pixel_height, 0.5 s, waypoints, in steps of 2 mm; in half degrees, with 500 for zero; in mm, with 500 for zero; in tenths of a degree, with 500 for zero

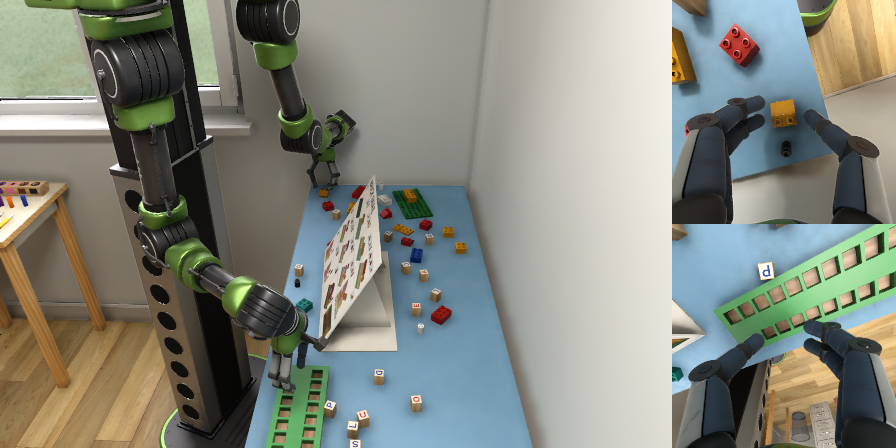R -116 836 776, 0 100 0, -41 0 -91, 43, tips 0 -31 145, 12 30 147, -12 30 147. L -80 908 1737, -7 95 -30, -88 8 47, 42, tips 0 30 145, 12 -29 147, -12 -29 147. Base. Camera 1693, -2 53 85, 100 3 0

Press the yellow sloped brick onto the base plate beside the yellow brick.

R293372428500500500501t500500500i500501500m500501500 L322189381499501500476t500488500i500512500m500512499
